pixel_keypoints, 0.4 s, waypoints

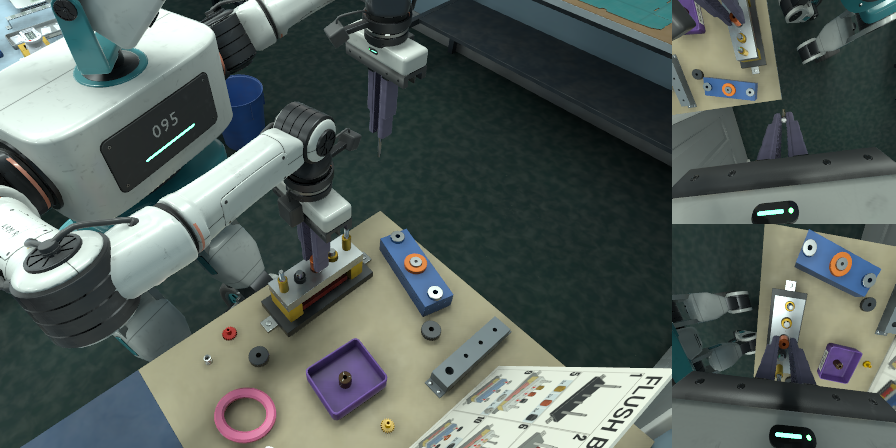R -34 54 793, 2 64 77, 63 59 -51, 19. L 76 -166 833, 2 64 77, -63 -58 51, 10. Base. Camera 745, -2 -64 -77

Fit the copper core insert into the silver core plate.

R474477504473542500484558506 L547261500539350497547358503 B500500500
